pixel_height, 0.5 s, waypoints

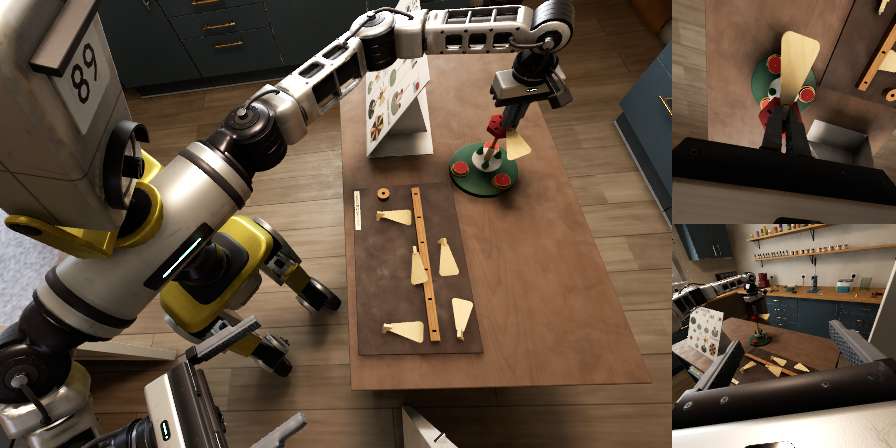R -127 381 14, 84 7 54, 55 -14 -82, 110. L 301 582 510, 2 100 -2, -100 2 -6, 7. Base. Camera 793, -12 89 44, 99 14 0

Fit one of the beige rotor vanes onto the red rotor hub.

R268370412 L508124204500500500493 B500500500
